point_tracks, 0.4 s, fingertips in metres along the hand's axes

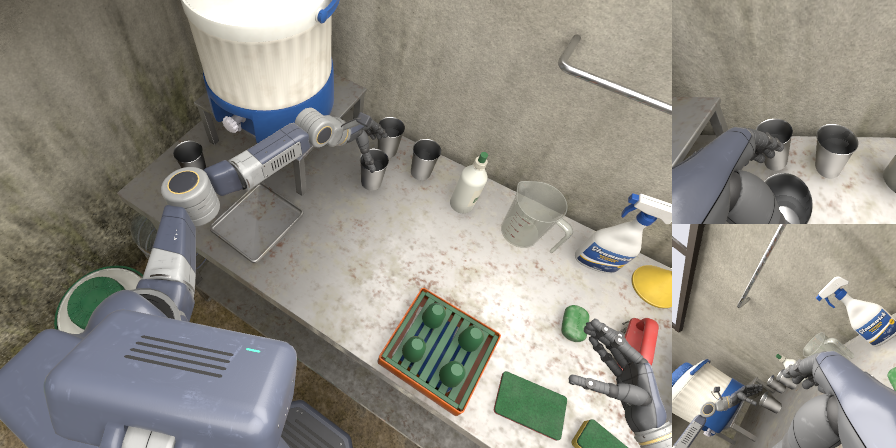R 425 217 735, -83 -48 28, 56 -70 44, 96, tips 15 -9 124, 21 102 125, 4 102 125, -12 103 121, -28 100 104. L 107 -190 1132, 54 56 63, -27 82 -50, 96, tips 15 12 123, 21 -106 124, 4 -106 125, -13 -107 121, -28 -104 102. Base. Camera 1009, 1 -52 -85
0: (660.7, 394.1, 0.701)
1: (575.8, 381.5, 0.709)
2: (596.8, 324.3, 0.760)
3 thumb: (0.015, -0.009, 0.124)
4 index: (0.021, 0.102, 0.125)
5 middle: (0.004, 0.102, 0.125)
6 ring: (-0.012, 0.103, 0.121)
7 little: (-0.028, 0.100, 0.104)
10: (352.1, 116.9, 1.056)
11: (371.0, 166.7, 1.102)
12: (380.8, 133.7, 1.161)
13 thumb: (0.015, 0.012, 0.123)
14 index: (0.021, -0.106, 0.124)
15 middle: (0.004, -0.106, 0.125)
16 ring: (-0.013, -0.107, 0.121)
17 little: (-0.028, -0.104, 0.102)
base: (0.000, 0.000, 0.000)

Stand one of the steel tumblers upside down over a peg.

0: (660.7, 394.1, 0.701)
1: (575.9, 381.4, 0.709)
2: (596.8, 324.3, 0.760)
5 middle: (0.004, 0.103, 0.125)
7 little: (-0.028, 0.102, 0.104)
10: (351.5, 121.2, 1.069)
11: (370.2, 170.3, 1.115)
12: (379.9, 137.5, 1.173)
16 ring: (-0.013, -0.106, 0.122)
17 little: (-0.028, -0.105, 0.102)
